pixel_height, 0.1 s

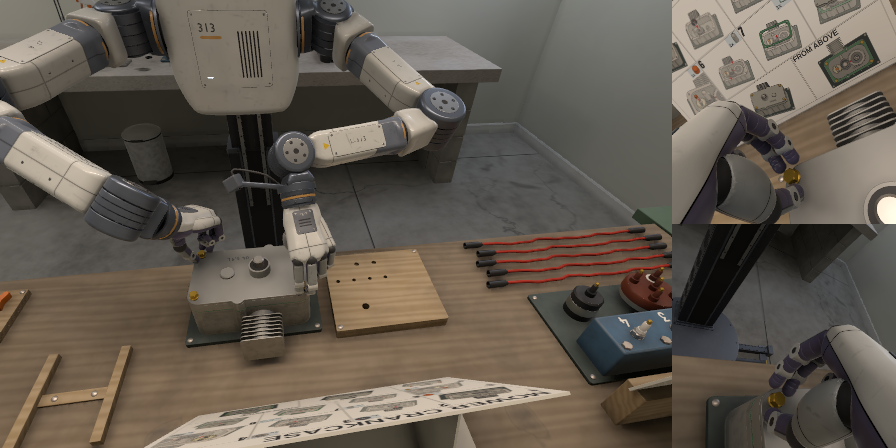R -250 486 499, 3 100 5, 36 -6 93, 17, tips 15 31 124, 24 63 125, 7 63 125, -10 40 66, -22 39 60. L -48 485 427, 1 100 -5, -32 5 95, 17, tips 15 -31 124, 24 -63 125, 6 -62 126, -10 -40 66, -21 -39 60. Base. Camera 604, 2 63 77, 100 -3 0

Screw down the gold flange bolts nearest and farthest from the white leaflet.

R199251118500470501501t500500500i500500500m500499500r501500499l501500499 L301280119500469499501t500500500i500500500m500500500r499500500l500500500 B500500500
